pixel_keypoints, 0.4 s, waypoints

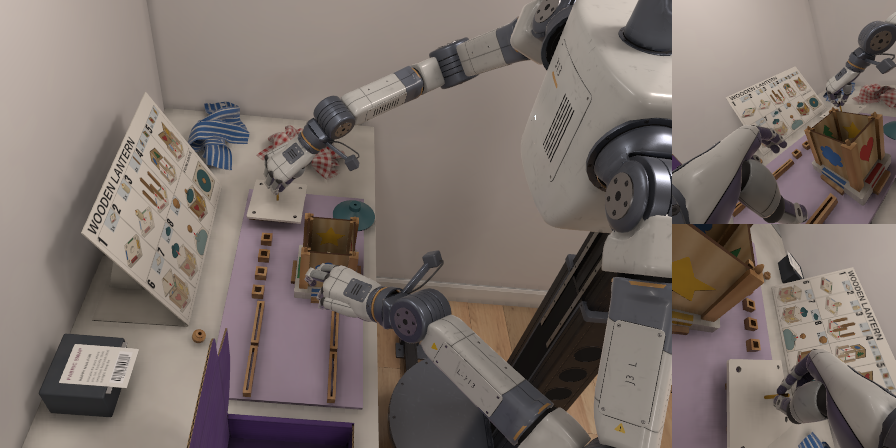R -133 -82 1324, -32 46 83, -73 44 -53, 0, tips 15 41 124, 17 55 125, 6 44 69, -10 40 61, -20 38 55. L 3 126 1040, -23 30 93, 83 55 3, 82, tips 15 2 124, 24 -95 125, 7 -95 125, -10 -40 66, -21 -39 60. Base. Camera 997, 8 -69 -72

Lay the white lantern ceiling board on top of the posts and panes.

R455402498t502516494i503485494m500500500r500500500l500501500 L518581500t500500500i500500500m500500500r500500500l500500500 B500500500
